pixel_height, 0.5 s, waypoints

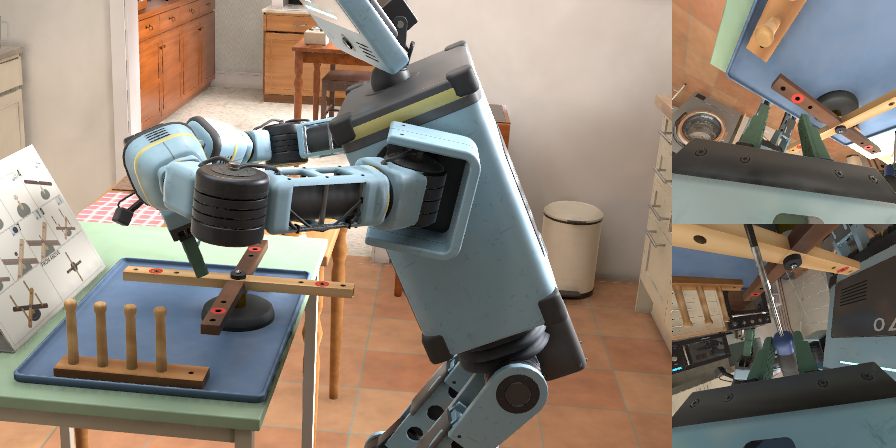R -219 549 1707, 51 36 -78, 83 0 55, 27. L -209 571 1481, 32 94 11, -32 -1 95, 42. Base. Camera 759, 1 32 95, 100 -4 0

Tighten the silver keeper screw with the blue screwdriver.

R233204226462463465474 L197263189 B500500500
